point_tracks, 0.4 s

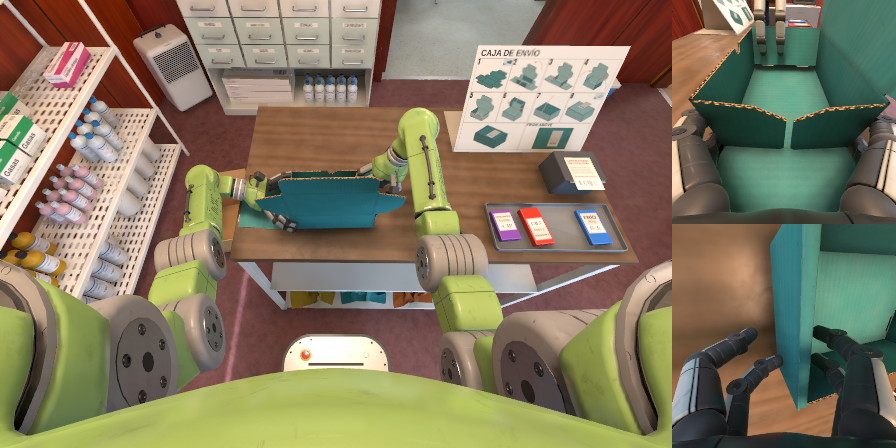R 107 -99 831, -30 44 85, -96 -13 -27, 59, tips 18 -36 146, 18 39 147, -18 40 147, -18 -8 145. L -113 -68 831, 93 17 32, 0 89 -45, 126, tips 18 87 137, 18 -83 141, -18 -81 142, -18 87 138. Base. Head 0 63. Camera 737, 0 -45 -89
0: (390.3, 164.3, 0.729)
1: (383.7, 191.4, 0.841)
2: (358.8, 187.1, 0.820)
3: (0.018, -0.036, 0.146)
4: (0.018, 0.039, 0.147)
5: (-0.018, 0.040, 0.147)
6: (-0.018, -0.008, 0.145)
10: (255.0, 191.7, 0.792)
11: (295.1, 222.0, 0.798)
12: (298.2, 179.6, 0.864)
13: (0.018, 0.087, 0.137)
14: (0.018, -0.083, 0.141)
15: (-0.018, -0.081, 0.142)
16: (-0.018, 0.087, 0.138)
base: (0.000, 0.000, 0.000)
head: (0.000, 1.098)

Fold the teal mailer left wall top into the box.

0: (386.7, 166.0, 0.734)
1: (376.8, 191.6, 0.842)
2: (364.5, 190.0, 0.834)
3: (0.018, -0.017, 0.143)
4: (0.018, 0.015, 0.142)
5: (-0.018, 0.016, 0.142)
6: (-0.018, 0.020, 0.135)
10: (255.3, 191.6, 0.792)
11: (295.3, 222.0, 0.797)
12: (298.6, 179.6, 0.864)
13: (0.019, 0.105, 0.123)
14: (0.018, -0.102, 0.127)
15: (-0.018, -0.096, 0.133)
16: (-0.018, 0.103, 0.128)
